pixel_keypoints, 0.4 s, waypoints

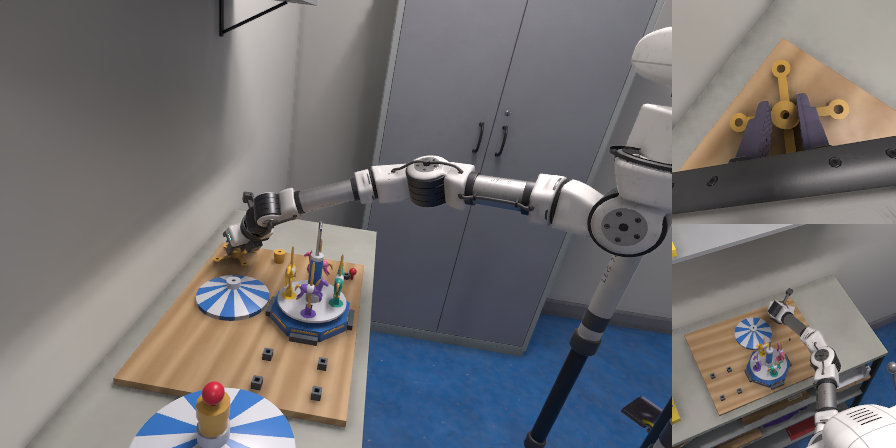R -268 66 1129, -51 44 74, 74 -20 64, 26. Base. Camera 611, 12 -90 -42

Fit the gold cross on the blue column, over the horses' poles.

R453461419422502415433495416 B500500500
